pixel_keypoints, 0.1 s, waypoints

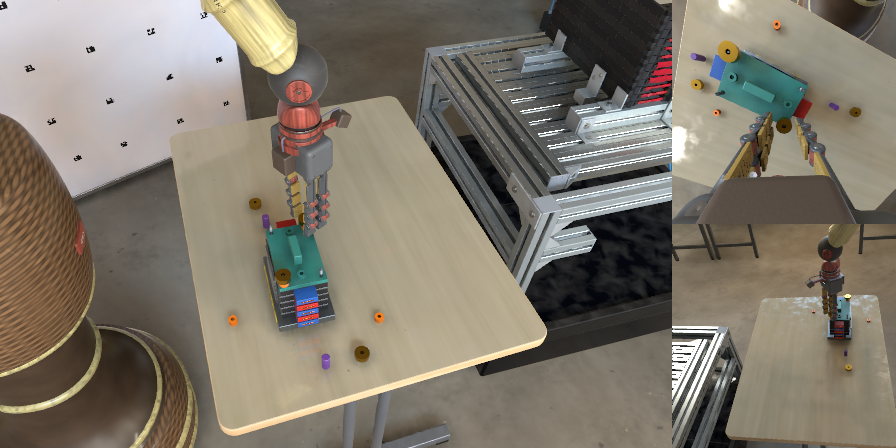R -53 -17 958, 0 67 74, -69 -54 48, 35. Camera 1538, 1 -67 -74

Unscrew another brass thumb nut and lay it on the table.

R467406500476492504461475495
